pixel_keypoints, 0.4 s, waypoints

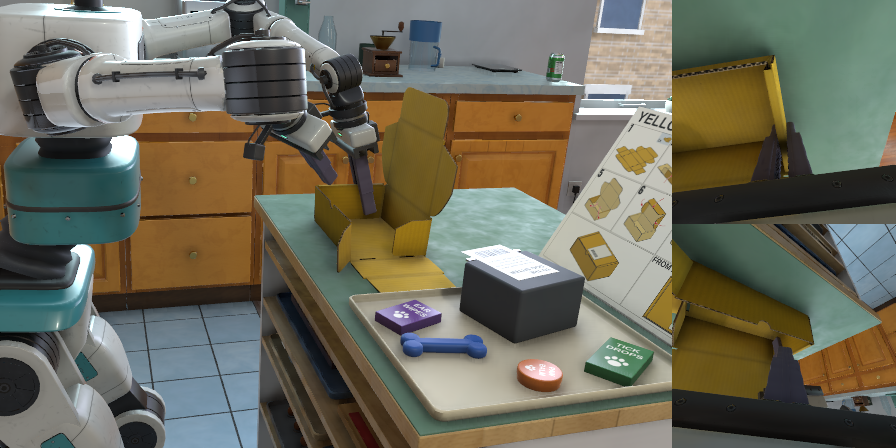R -14 -86 1266, 36 48 80, -72 -40 56, 0. L 60 -35 1388, 20 90 38, -29 -32 90, 9. Base. Camera 433, 6 -95 -32

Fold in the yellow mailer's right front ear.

R454359453483454431477445438 L515384514524468512528473516 B500500500
